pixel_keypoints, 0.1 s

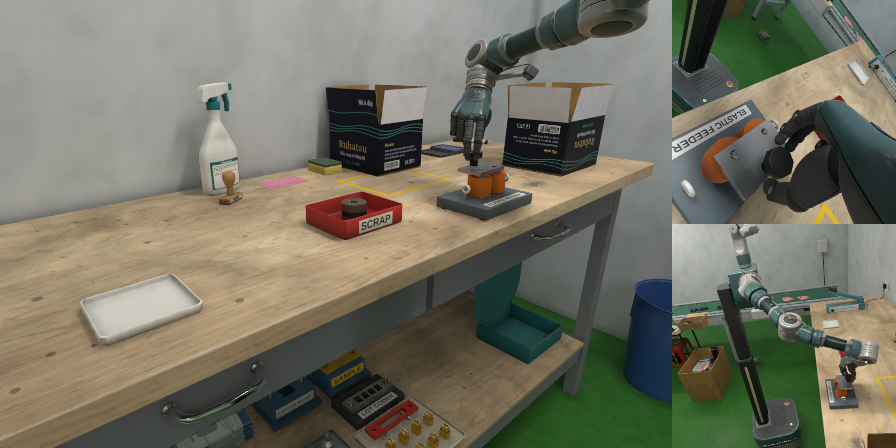R 310 -161 993, 0 94 34, -45 31 -84, 39, tips 15 19 124, 24 74 125, 7 74 126, -10 40 66, -22 39 60. Base. Camera 317, -2 -94 -35

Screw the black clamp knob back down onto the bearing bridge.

R641308501635388492638393509t500508499i500497500m500496499r500500500l501500499 B500500500
